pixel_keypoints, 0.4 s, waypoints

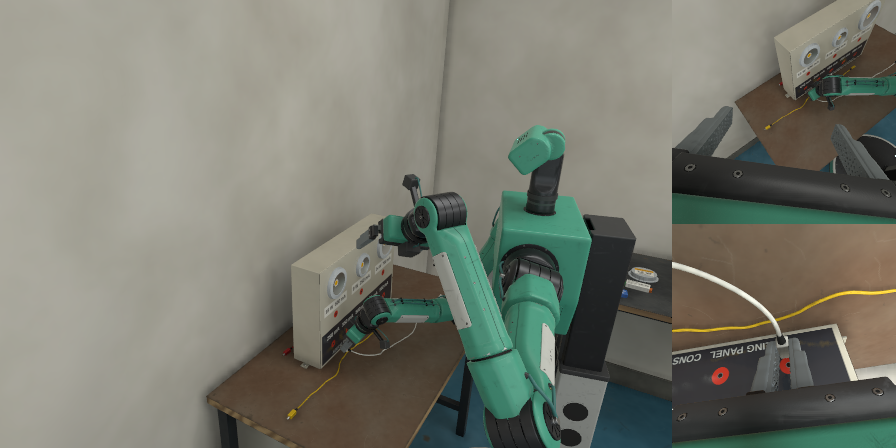R 33 410 1606, -45 69 57, -53 31 -79, 12. L 108 48 1031, -37 32 87, 93 14 34, 110. Camera 1048, 1 -93 -38

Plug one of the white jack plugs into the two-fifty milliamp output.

R525650501509677498506683504 L577506500575537500521526500
